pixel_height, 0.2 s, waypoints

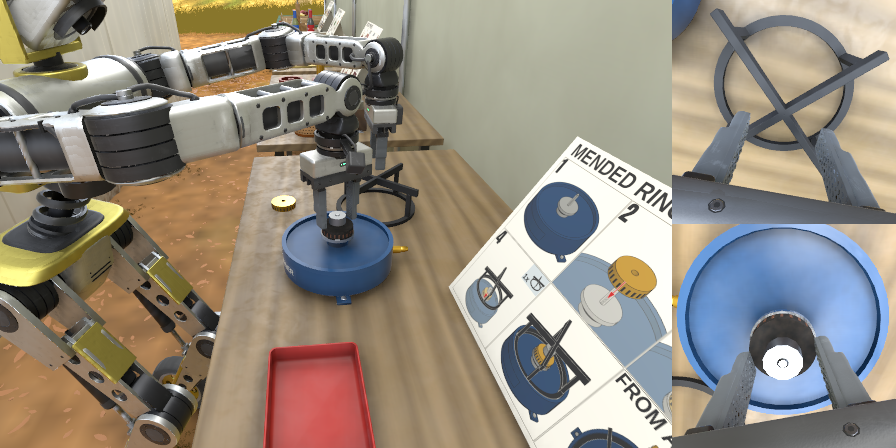R -1 355 619, 0 100 0, -85 0 -53, 50. L 88 335 835, 0 100 0, -9 0 100, 56. Base. Camera 458, 0 51 86, 100 1 0

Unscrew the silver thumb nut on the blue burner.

R336215103500500500462 L377157123500500500500
